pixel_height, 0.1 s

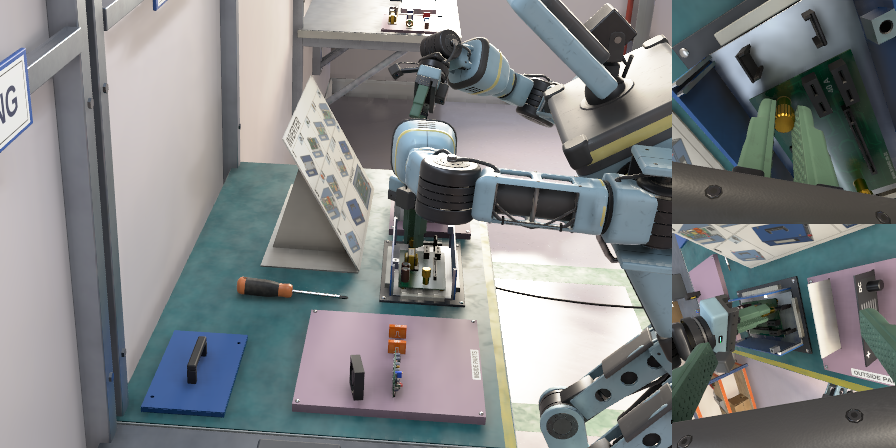R 187 699 2046, -29 65 -70, 5 74 67, 110. L 176 842 1789, -1 100 -2, 70 0 -72, 14. Base. Camera 877, 1 41 91, 100 -3 0

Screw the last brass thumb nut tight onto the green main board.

R413126178 L413239033499556499486 B500500500
